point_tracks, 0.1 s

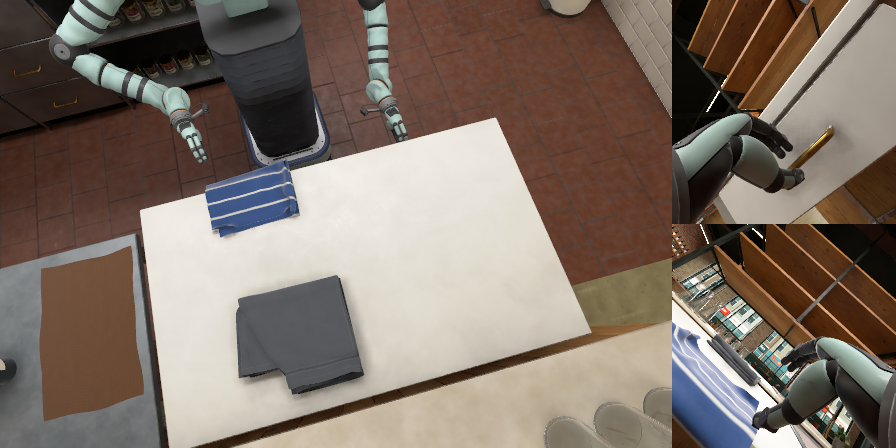R -390 -198 1127, 38 86 34, 23 27 -94, 66, tips 13 0 104, 18 79 105, 3 79 105. L 220 -283 1306, 34 86 38, -22 -32 92, 24, tips 13 -21 104, 18 -58 105, 3 -59 105. Base. Camera 1943, -4 -28 -96
0: (181.9, 117.1, 1.087)
1: (204.4, 154.4, 1.168)
2: (201.6, 157.4, 1.087)
3: (0.013, 0.000, 0.104)
4: (0.018, 0.079, 0.105)
5: (0.003, 0.079, 0.105)
10: (389.2, 106.0, 1.261)
11: (396.8, 139.5, 1.327)
12: (401.7, 141.1, 1.286)
13: (0.013, -0.021, 0.104)
14: (0.018, -0.058, 0.105)
15: (0.003, -0.059, 0.105)
base: (0.000, 0.000, 0.000)

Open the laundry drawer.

3: (0.013, -0.001, 0.105)
4: (0.017, 0.079, 0.105)
10: (389.4, 107.7, 1.263)
11: (397.0, 141.0, 1.329)
12: (401.9, 142.6, 1.288)
14: (0.018, -0.057, 0.106)
15: (0.003, -0.058, 0.105)
